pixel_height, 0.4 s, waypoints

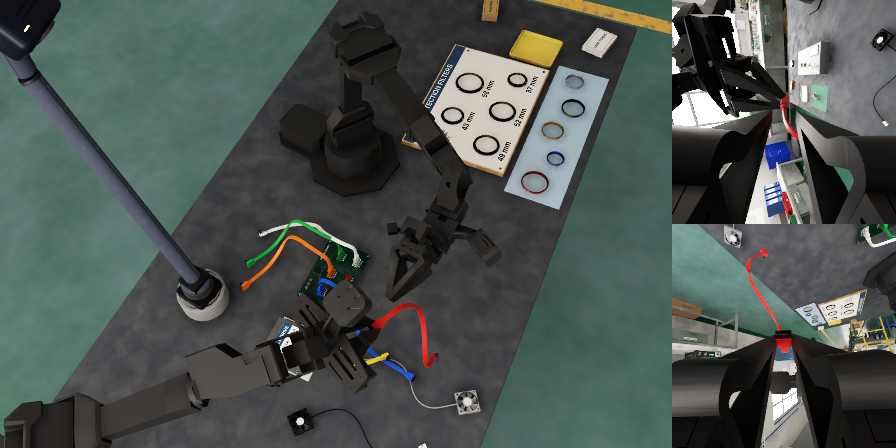R -13 899 384, 62 62 49, -59 -4 81, 13. L 22 892 434, -51 32 -80, 23 95 23, 21. Camera 1234, -6 85 53, 100 7 0

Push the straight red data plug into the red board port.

R371326335500500500490 L394293341500500500500
